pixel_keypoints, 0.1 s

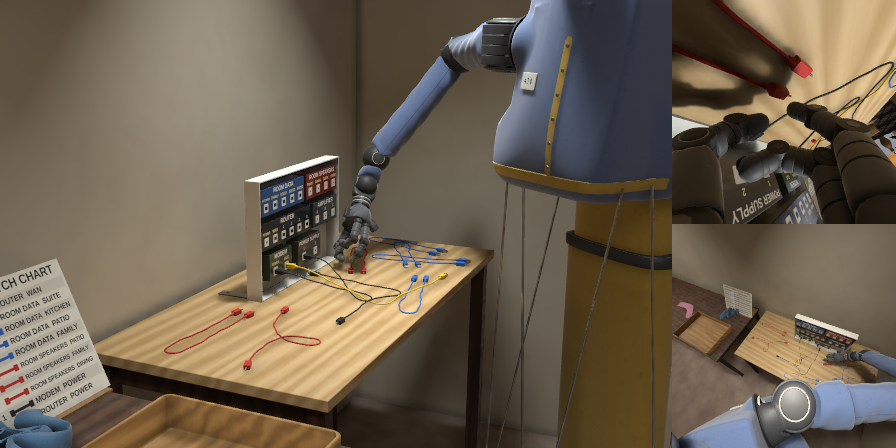R 35 100 2586, -24 86 -46, 58 -26 -78, 0, tips 0 -29 170, 15 12 178, -15 -25 119. Base. Camera 1573, 0 -97 -23

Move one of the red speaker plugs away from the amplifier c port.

R520500500508552502513548499t500501499i500500500m500500500 B500500500
